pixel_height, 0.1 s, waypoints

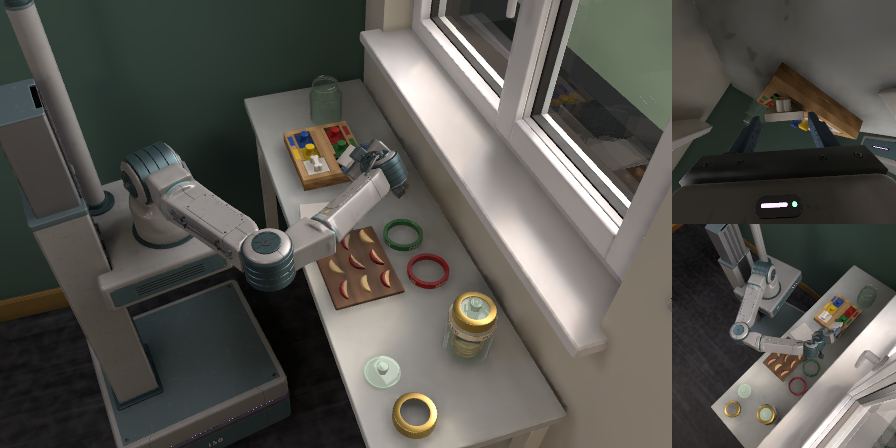R 43 1000 1218, -30 51 80, -63 52 -57, 67. Base. Camera 1079, 0 71 70, 100 1 0

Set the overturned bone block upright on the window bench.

R353158074500500500500 B501500500
